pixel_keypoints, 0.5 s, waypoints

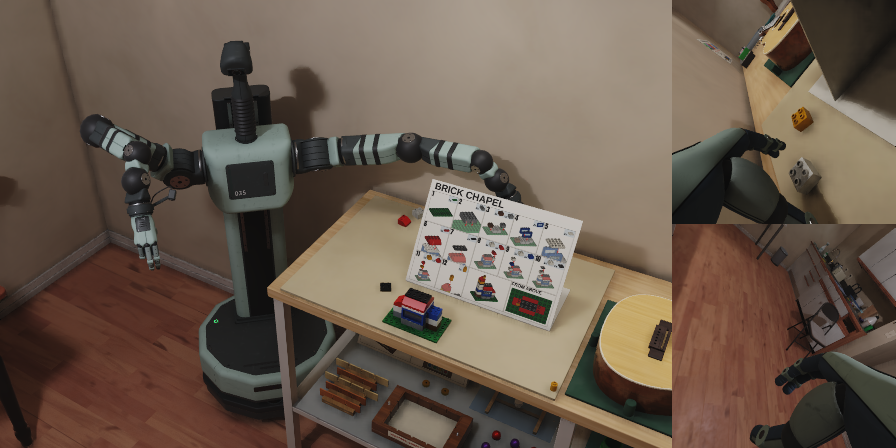R -462 88 1809, 2 82 58, 25 56 -79, 46, tips 13 10 104, 20 68 106, 5 69 106, -8 34 55. L 558 45 2103, 8 83 56, -87 -21 44, 81, tips 12 11 103, 20 -88 105, 5 -90 106, -8 -34 56. Base. Camera 1335, -2 -81 -58

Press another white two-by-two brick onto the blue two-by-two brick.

R311493500318538502319564498t500500500i500500500m500500500r500500500 L692480508672524507705536508t500499500i500499500m500500500r500500500 B500500500
